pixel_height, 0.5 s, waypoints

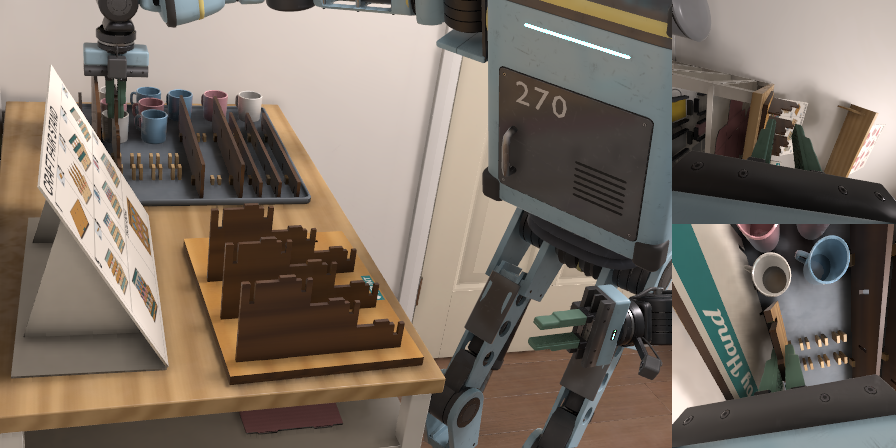R -335 619 1549, 0 100 0, 96 0 27, 6. L 370 673 1033, -93 -1 -36, 1 -100 0, 24. Base. Camera 724, 5 46 89, 99 -12 0

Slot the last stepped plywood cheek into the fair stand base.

R116096134500499499494 L541332051499501499500 B500500500
